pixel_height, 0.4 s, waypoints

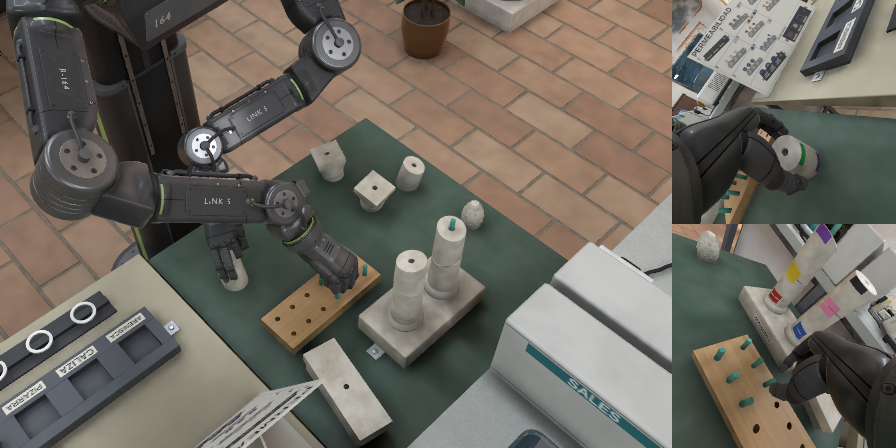R -1 1001 697, 0 100 1, 93 0 -38, 8, tips 12 25 104, 13 54 105, 5 36 62, -8 34 56, -18 33 50. L -192 1014 750, 16 98 -11, -21 14 97, 59, tips 13 -4 104, 20 -75 106, 5 -75 106, -9 -34 55, -19 -34 49. Base. Camera 1067, 0 77 63, 100 0 0

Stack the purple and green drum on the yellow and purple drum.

R336281066500500500499t500499500i500500500m500500500r500500500l500500500 L227262046500500500501t500500500i500500500m500500500r500500499l500500500 B500500500
